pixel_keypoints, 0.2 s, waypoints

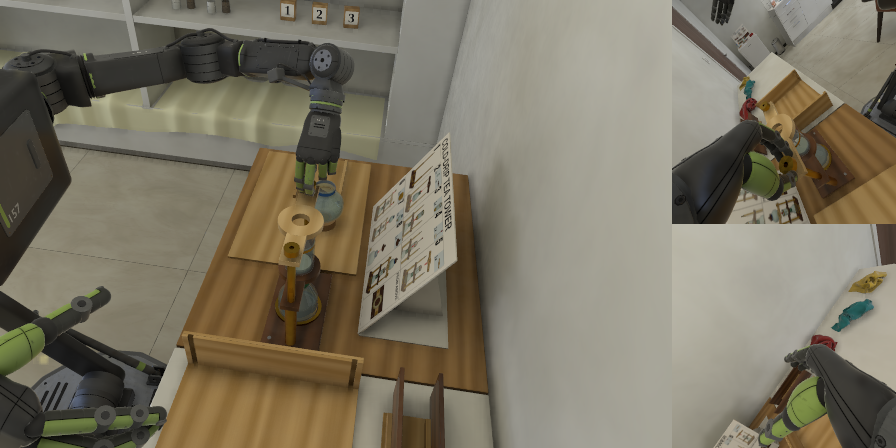R -181 113 440, 71 -18 69, 51 80 -32, 96, tips 15 -12 123, 21 106 124, 4 106 125, -13 107 122, -28 104 102. L -52 -80 1003, -6 73 68, 18 -66 73, 19, tips 17 -30 124, 24 -63 125, 6 -64 125, -10 -43 56, -22 -42 51. Base. Camera 1699, 7 -73 -68

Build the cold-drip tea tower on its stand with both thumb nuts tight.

R129789501263611501315790501i500500500r500500500 L475358500476432494470442505t499499500i500500500m500500500r500501500l500500500 B500500500
